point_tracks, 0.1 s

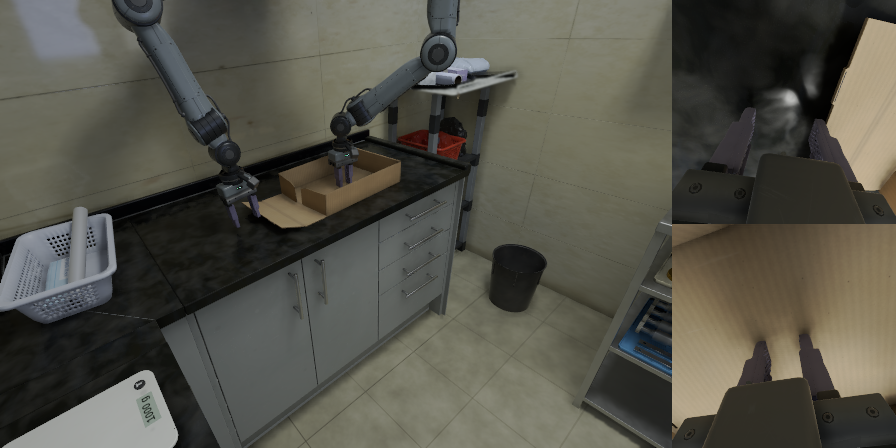R 29 -153 1279, 6 86 51, 80 -34 49, 33. L -269 -20 1053, 14 83 53, 74 -45 50, 59. Base. Camera 1338, -6 -86 -51
0: (341.5, 148.9, 1.218)
1: (337.3, 182.9, 1.266)
2: (348.8, 178.7, 1.291)
10: (233.2, 180.4, 0.990)
11: (256.5, 210.7, 1.073)
12: (233.4, 222.4, 1.033)
base: (0.000, 0.000, 0.000)

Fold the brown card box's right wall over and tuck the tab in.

0: (341.4, 148.7, 1.219)
1: (337.2, 182.7, 1.267)
2: (348.7, 178.5, 1.292)
10: (234.6, 183.3, 0.993)
11: (255.3, 214.8, 1.076)
12: (231.6, 225.1, 1.033)
